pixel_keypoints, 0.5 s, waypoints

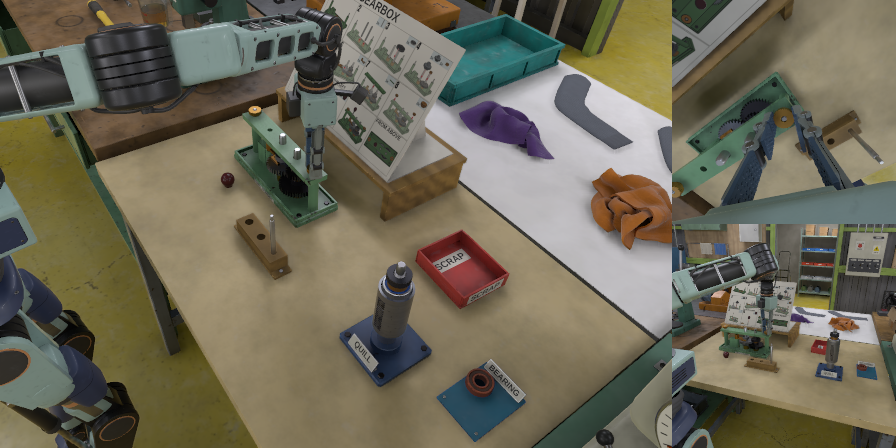R -45 -122 1083, -5 70 71, 25 70 -67, 27. Base. Camera 826, 5 -70 -71

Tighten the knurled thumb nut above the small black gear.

R478335500481407490473413509 B500500500
